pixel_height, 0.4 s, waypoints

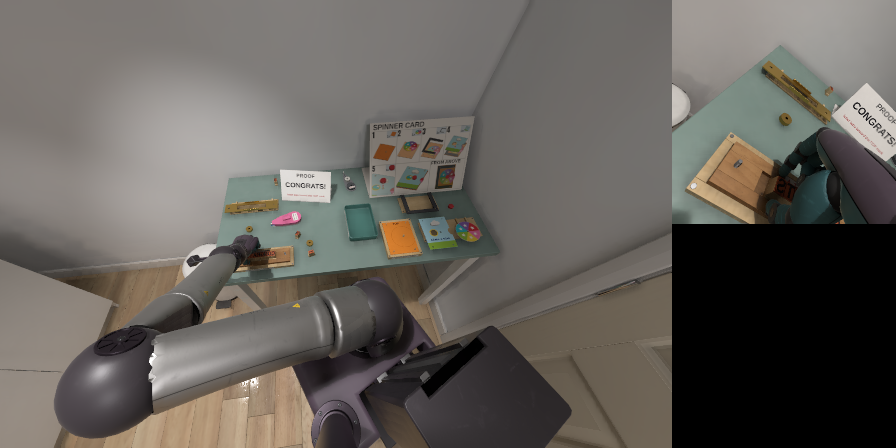R -309 752 372, 0 100 2, -11 -2 99, 17, tips 15 25 124, 15 69 126, 6 44 70, -10 40 63, -22 40 56. Base. Head -32 56. Camera 793, 0 83 56, 100 0 0

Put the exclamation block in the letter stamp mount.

R246254049499500500499t500500500i500499500m500500503r500500503l501500503 B500500500
